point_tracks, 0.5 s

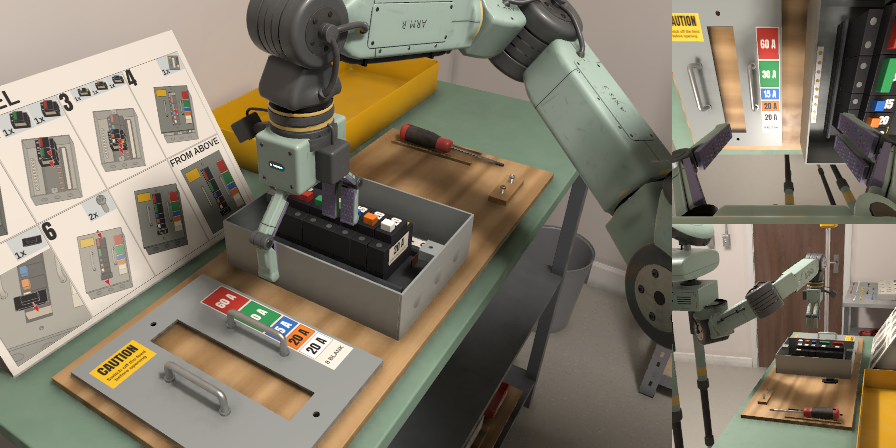R -32 24 698, 1 83 56, 56 -47 68, 120. Base. Camera 548, 0 -83 -56
0: (301.9, 148.2, 0.630)
1: (266.1, 278.4, 0.650)
2: (340.8, 215.9, 0.745)
base: (0.000, 0.000, 0.000)

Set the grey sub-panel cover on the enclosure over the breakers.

0: (208.9, 218.4, 0.594)
1: (172.6, 353.7, 0.614)
2: (263.8, 278.5, 0.709)
